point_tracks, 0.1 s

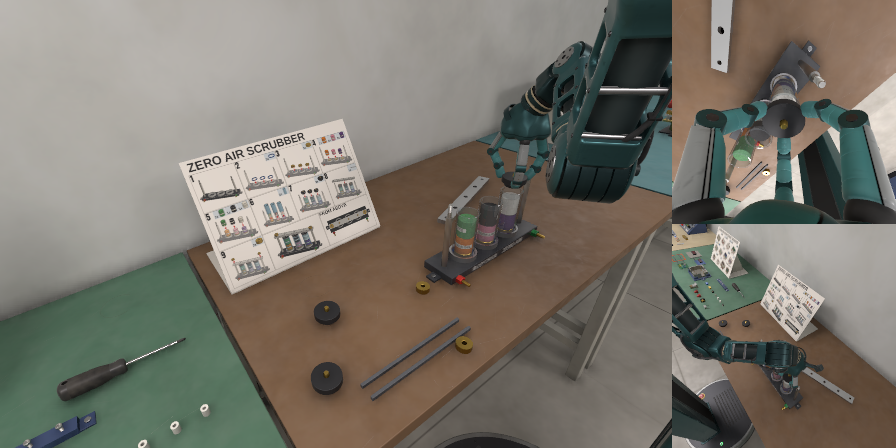R 400 -107 802, 8 84 53, 65 37 -67, 46, tips 0 -31 152, 27 15 152, -27 16 152. Base. Camera 1336, -8 -84 -53
0: (525.0, 121.6, 0.737)
1: (500.0, 170.9, 0.824)
2: (528.9, 179.1, 0.780)
3: (0.000, -0.031, 0.152)
4: (0.027, 0.015, 0.152)
5: (-0.027, 0.016, 0.152)
base: (0.000, 0.000, 0.000)

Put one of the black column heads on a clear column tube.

0: (524.2, 125.9, 0.742)
1: (502.4, 175.4, 0.824)
2: (524.7, 181.9, 0.789)
3: (0.000, -0.021, 0.148)
4: (0.014, 0.008, 0.147)
5: (-0.015, 0.008, 0.147)
